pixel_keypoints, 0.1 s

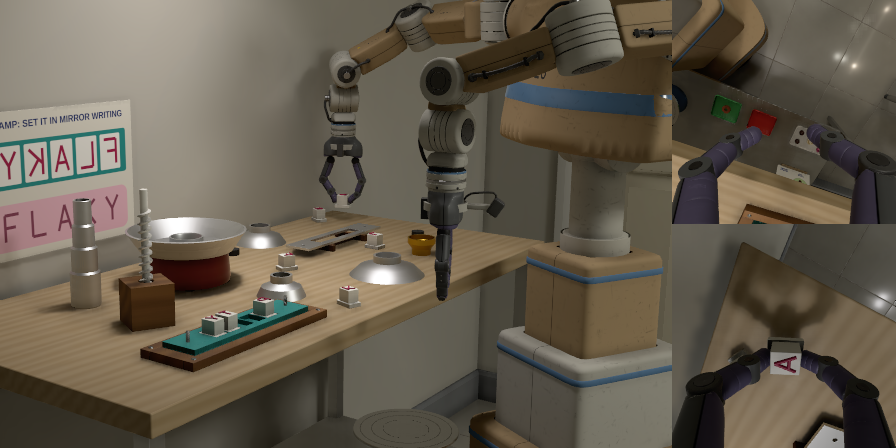R 16 -64 2434, -1 98 21, 98 5 -20, 21, tips 0 -18 146, 0 20 146. L 163 93 1547, 0 98 21, -17 20 -96, 41, tips 0 29 146, 0 -28 146. Base. Camera 1280, 1 -98 -21

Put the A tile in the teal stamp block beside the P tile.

R507381477501457477512458478t500510496i500484495 L608474500604598498607582501t500500500i500500500 B500500500
